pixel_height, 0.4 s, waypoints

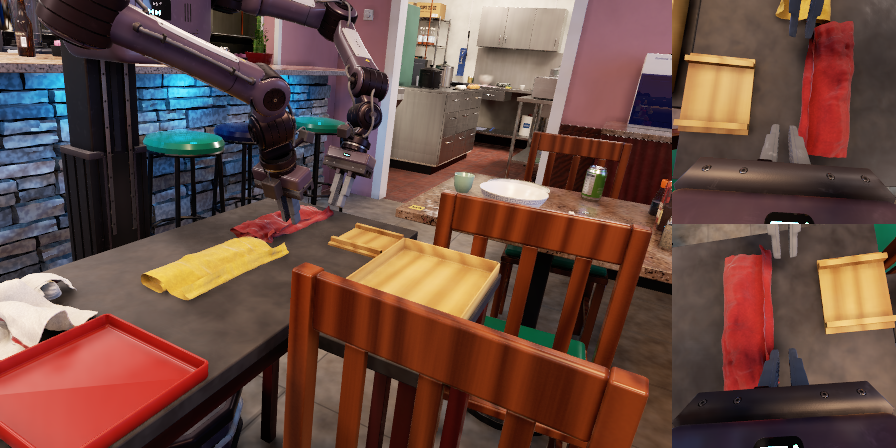R -69 324 959, 18 92 36, 86 3 -51, 13. L 27 324 1091, -24 91 -34, -86 -4 52, 13. Base. Camera 379, 3 33 94, 100 -8 0

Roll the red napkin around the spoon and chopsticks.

R287211060499500500540 L331197061501500499540 B500500500
